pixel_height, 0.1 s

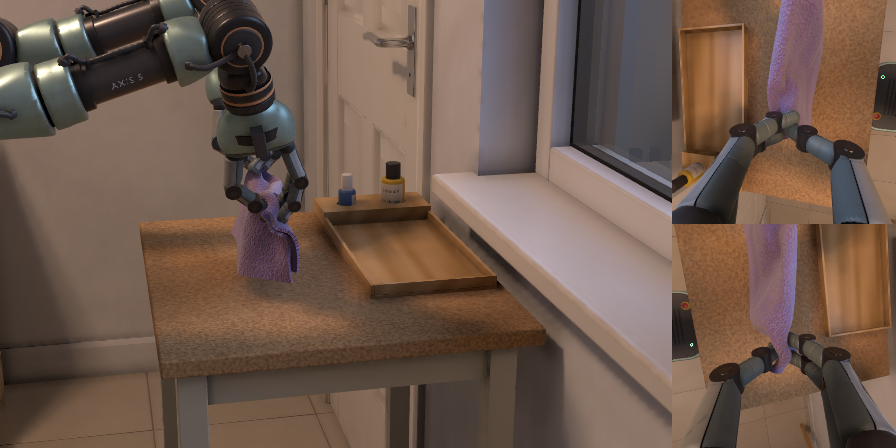R -77 383 1293, 14 93 34, 97 -19 13, 1, tips 0 -11 146, 12 7 148, -12 9 148. L -106 375 1467, 23 94 -24, -96 19 -19, 0, tips 0 8 140, 12 9 142, -12 -7 142. Base. Camera 510, 0 30 95, 100 0 0

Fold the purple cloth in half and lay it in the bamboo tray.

R272199135501499498499t500527484i500477488m500477488 L258163135t500491495i500510493m500507497 B500500500
